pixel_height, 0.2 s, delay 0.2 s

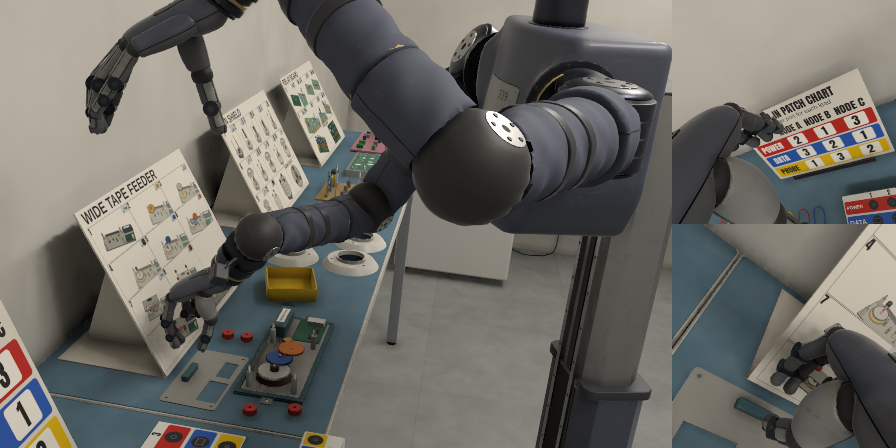R -190 633 1120, 0 100 0, -96 0 28, 25, tips 15 27 125, 24 67 126, 6 67 125, -10 40 62, -22 39 56. L -168 196 801, 0 100 0, 99 0 10, 96, tips 15 12 123, 21 -106 124, 4 -106 125, -13 -107 122, -28 -104 102. Base. Camera 699, 3 35 94, 100 -7 0

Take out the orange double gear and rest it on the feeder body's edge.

R189336074500497500502t500497500i500503500m500503500r500499504l501500504 L160120503500500500500 B500500500
